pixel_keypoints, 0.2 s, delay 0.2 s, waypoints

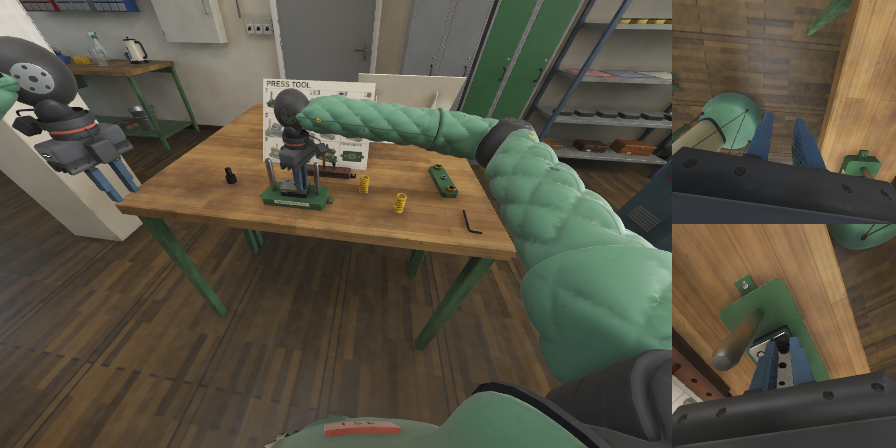R -104 -121 678, 0 73 69, -40 63 -67, 16. L -451 -70 475, 0 73 69, 30 -65 69, 26. Camera 1308, 0 -73 -69

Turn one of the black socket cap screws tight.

R460382500467436492463442509 L244365501298441500277459500
